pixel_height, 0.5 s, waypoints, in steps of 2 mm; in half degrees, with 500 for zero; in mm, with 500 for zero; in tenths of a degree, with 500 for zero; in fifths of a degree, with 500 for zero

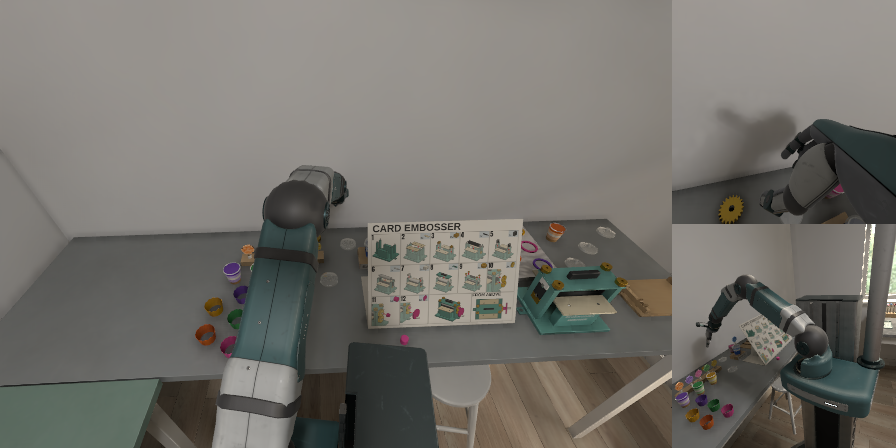R -20 630 846, -32 91 24, 60 0 80, 34, tips 15 13 124, 15 81 125, 6 44 75. Base. Head -84 40. Camera 1643, 0 64 77, 100 0 0

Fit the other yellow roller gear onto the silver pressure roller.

R317212489500493500501t500500500i500500500m500500500 B500500500
